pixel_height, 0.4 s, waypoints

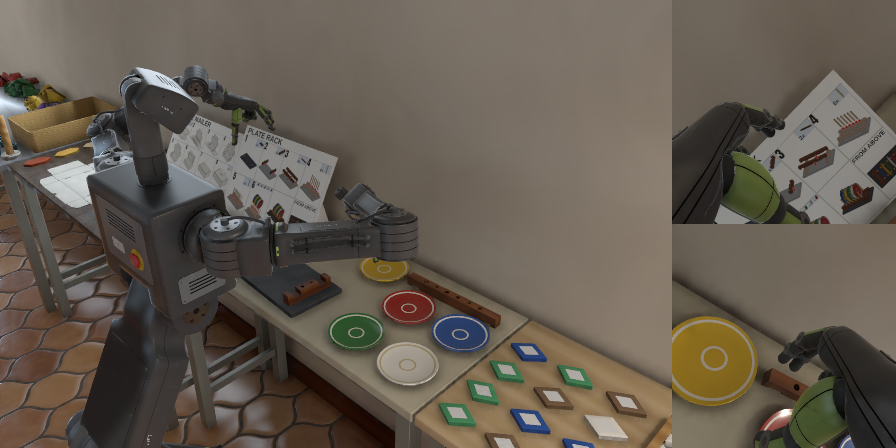R 109 880 1399, 1 100 0, 79 -1 61, 73, tips 15 3 125, 24 91 126, 6 90 125, -10 40 66, -22 39 60. L -258 650 1685, 16 98 8, -86 18 -48, 96, tips 15 12 123, 23 -106 124, 6 -106 125, -10 -40 66, -21 -39 60. Base. Camera 998, -2 49 87, 100 3 0

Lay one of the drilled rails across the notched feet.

R390252116500501500501t500500500i500501500m500500500r500500500l500500500 L254133347500500501500t500500500i499500500r500500501l500500500
